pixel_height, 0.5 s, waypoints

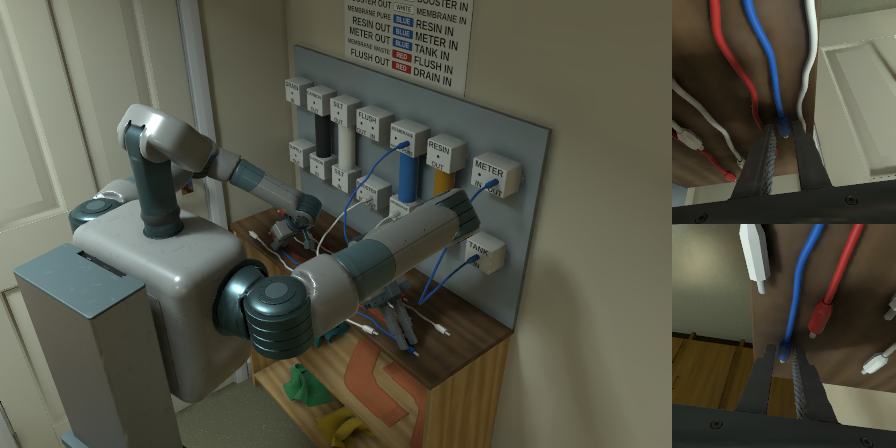R 162 1017 1094, 40 77 -50, 78 0 62, 22. L -199 1017 1552, -40 77 50, -78 -1 -62, 21. Base. Camera 1042, -1 52 85, 100 2 0

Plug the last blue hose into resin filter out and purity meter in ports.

R407343018500500500500 L279245017500500500500 B500500500
